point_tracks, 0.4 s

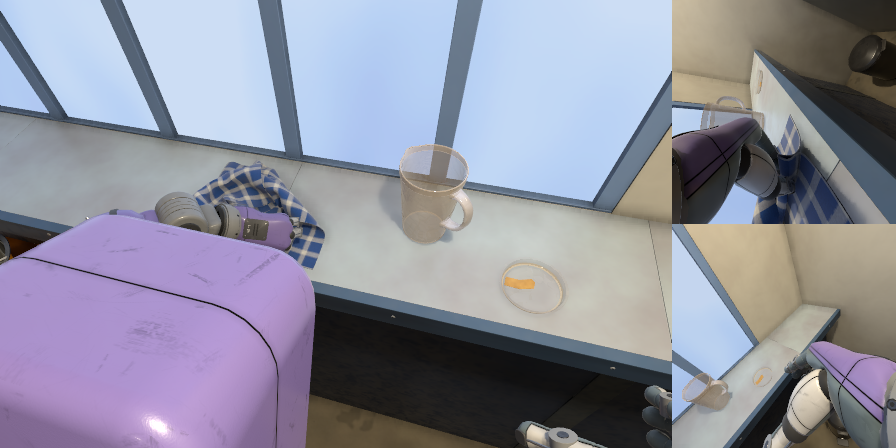R 188 138 308, -32 -9 94, 95 -4 32, 96, tips 15 -12 123, 21 106 124, 4 106 125, -13 107 122. L -94 19 842, 23 -5 97, -96 -18 22, 0, tips 15 -38 125, 18 -52 126, 6 -43 73, -10 -40 64. Camera 677, -5 -63 -78
0: (843.3, 559.6, 0.195)
1: (535.9, 436.0, 0.290)
2: (661.1, 406.1, 0.327)
3: (0.015, -0.012, 0.123)
4: (0.021, 0.106, 0.124)
5: (0.004, 0.106, 0.125)
6: (-0.013, 0.107, 0.122)
10: (260.8, 237.8, 0.725)
11: (280.9, 232.0, 0.844)
12: (290.7, 233.9, 0.840)
13: (0.015, -0.038, 0.125)
14: (0.018, -0.052, 0.126)
15: (0.006, -0.043, 0.073)
16: (-0.010, -0.040, 0.064)

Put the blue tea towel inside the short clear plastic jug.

0: (842.3, 558.6, 0.195)
1: (535.6, 435.4, 0.290)
2: (660.7, 405.6, 0.327)
10: (256.6, 230.6, 0.713)
11: (277.4, 226.1, 0.832)
12: (287.2, 228.0, 0.828)
13: (0.017, -0.064, 0.114)
14: (0.021, -0.027, 0.114)
15: (0.006, -0.043, 0.069)
16: (-0.010, -0.040, 0.060)
